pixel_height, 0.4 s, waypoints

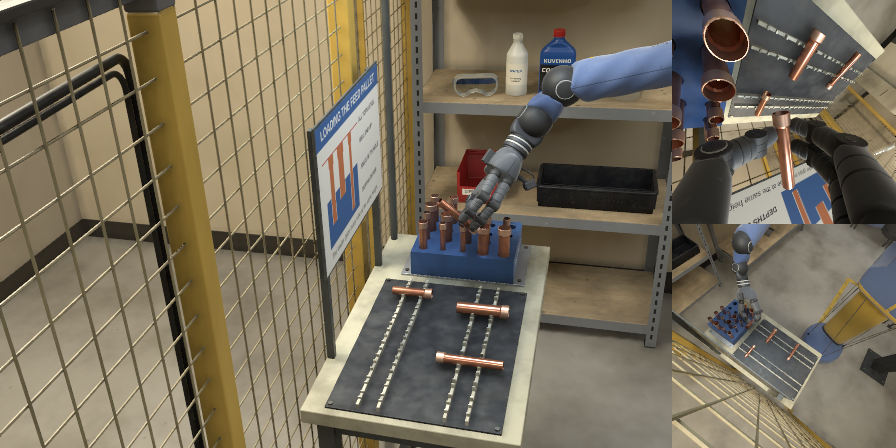R 238 792 1525, -61 66 -43, 15 -44 -89, 14, tips 0 -19 176, 15 16 178, -15 19 178. Base. Camera 976, -3 46 89, 100 7 0

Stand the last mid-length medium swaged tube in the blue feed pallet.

R483201200430557479486t500521491i500486494m500485495 B500500500
